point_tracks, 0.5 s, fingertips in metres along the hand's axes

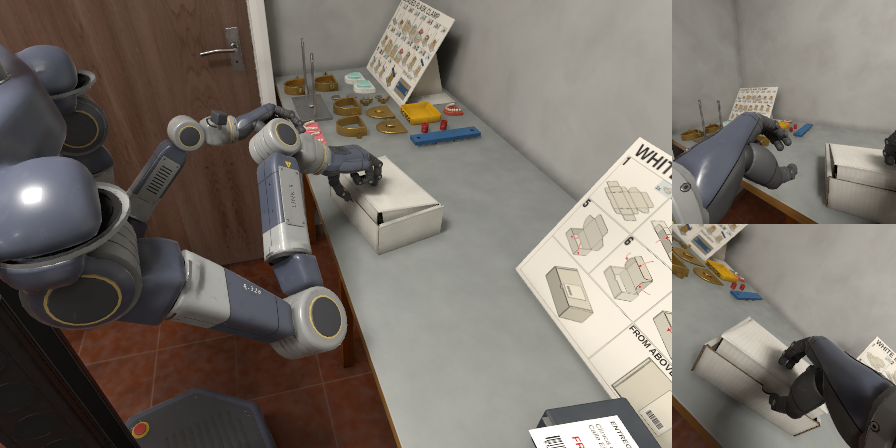R 47 -76 896, 31 63 71, 81 -57 15, 47, tips 15 17 124, 24 78 125, 6 80 125, -10 41 61, -21 40 55. L -94 -198 986, 81 45 37, -37 89 -27, 28, tips 15 -25 125, 24 -68 125, 6 -68 125, -10 -40 66, -21 -39 60. Base. Camera 598, -3 -78 -62
0: (339.7, 142.5, 0.811)
1: (344.4, 195.5, 0.891)
2: (370.1, 177.6, 0.901)
3 thumb: (0.015, 0.017, 0.124)
4 index: (0.024, 0.078, 0.125)
5 middle: (0.006, 0.080, 0.125)
6 ring: (-0.010, 0.041, 0.061)
7 little: (-0.021, 0.040, 0.055)
10: (247.3, 108.1, 0.942)
11: (289.7, 145.4, 0.980)
12: (298.0, 127.8, 0.993)
13 thumb: (0.015, -0.025, 0.125)
14 index: (0.024, -0.068, 0.125)
15 middle: (0.006, -0.068, 0.125)
16 ring: (-0.010, -0.040, 0.066)
17 little: (-0.021, -0.039, 0.060)
base: (0.000, 0.000, 0.000)

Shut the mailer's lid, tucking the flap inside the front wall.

0: (343.2, 149.1, 0.825)
1: (339.7, 203.7, 0.899)
2: (368.6, 187.5, 0.916)
3 thumb: (0.015, 0.013, 0.124)
4 index: (0.024, 0.081, 0.125)
5 middle: (0.006, 0.082, 0.125)
10: (257.0, 97.7, 0.915)
11: (286.4, 143.2, 0.985)
12: (300.3, 128.5, 0.985)
13 thumb: (0.015, -0.026, 0.125)
14 index: (0.024, -0.067, 0.125)
15 middle: (0.007, -0.068, 0.125)
